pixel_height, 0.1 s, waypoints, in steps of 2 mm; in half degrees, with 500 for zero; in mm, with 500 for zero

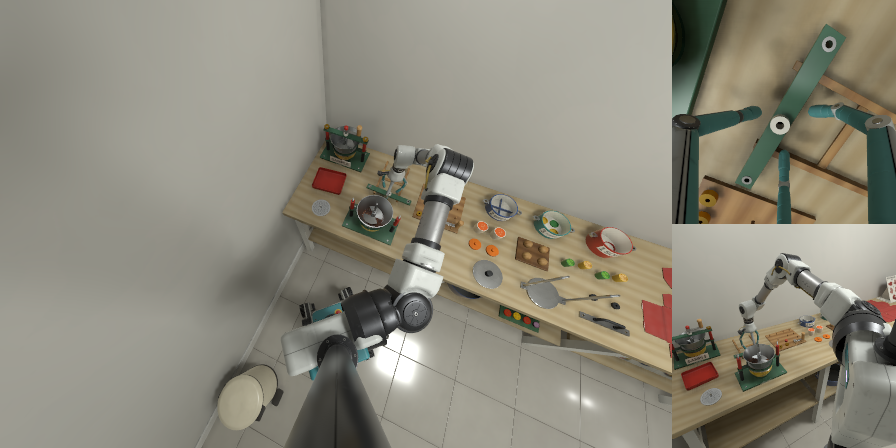R 286 1052 648, 0 100 0, 45 0 89, 68, tips 0 -39 199, 36 21 199, -36 21 199. Camera 1892, 0 92 40, 100 0 0

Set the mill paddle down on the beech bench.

R390186453500557500496t500500500i498498500m502498500
